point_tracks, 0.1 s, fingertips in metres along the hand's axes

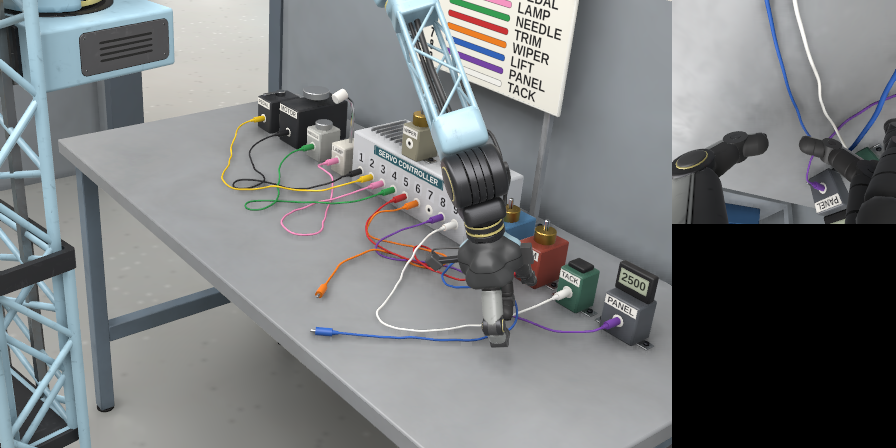R 274 167 1520, 25 86 44, 27 -50 82, 36, tips 0 -31 158, 30 124 157, 0 29 160, -30 122 159. Camera 866, 4 -89 -45
0: (491.5, 263.7, 1.466)
1: (502.0, 336.4, 1.497)
2: (506.3, 315.8, 1.543)
3 thumb: (0.000, -0.031, 0.158)
4 index: (0.030, 0.124, 0.157)
5 middle: (0.000, 0.029, 0.160)
6 ring: (-0.030, 0.122, 0.159)

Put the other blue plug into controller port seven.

0: (492.1, 256.3, 1.460)
1: (503.2, 327.7, 1.494)
2: (506.5, 310.5, 1.533)
3 thumb: (0.000, -0.026, 0.158)
5 middle: (0.000, 0.024, 0.160)
6 ring: (-0.030, 0.125, 0.156)
